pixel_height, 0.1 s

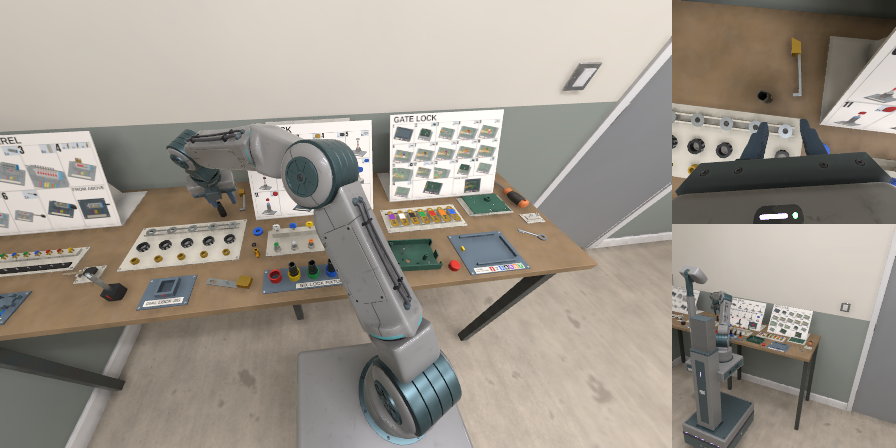R -353 461 539, -11 94 31, 95 1 32, 44. Base. Head -7 46. Camera 562, 0 72 69, 100 0 0

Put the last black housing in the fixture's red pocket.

R216196096507496502500 B500500500 E500500
